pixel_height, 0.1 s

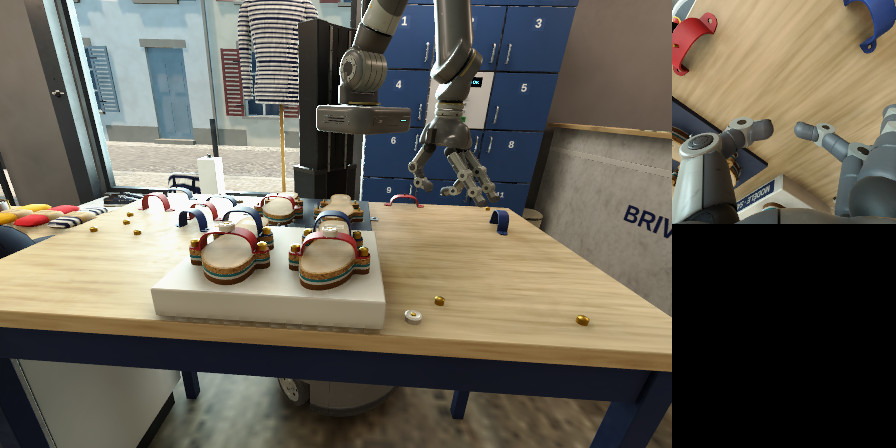R 252 191 737, -1 100 0, 65 0 -76, 25, tips 0 -25 158, 30 124 157, 0 23 160, -30 125 157. Base. Camera 284, 1 36 93, 100 -3 0

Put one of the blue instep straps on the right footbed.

R457191094500474499501t500500500i500499500m500500500r500500500 B500500500
